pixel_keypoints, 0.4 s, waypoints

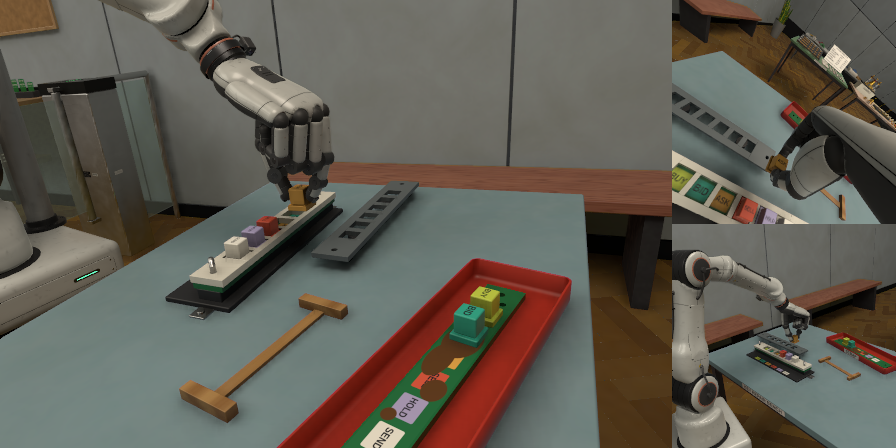R -53 -52 710, 10 93 36, 90 7 -44, 10, tips 21 44 177, 22 86 178, 10 64 89, -15 61 79, -31 59 72. Base. Camera 1182, -9 -92 -37

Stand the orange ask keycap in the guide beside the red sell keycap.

R432339604437449595447450603t501510497i502490497m500500500r500500500l501500500 B500500500
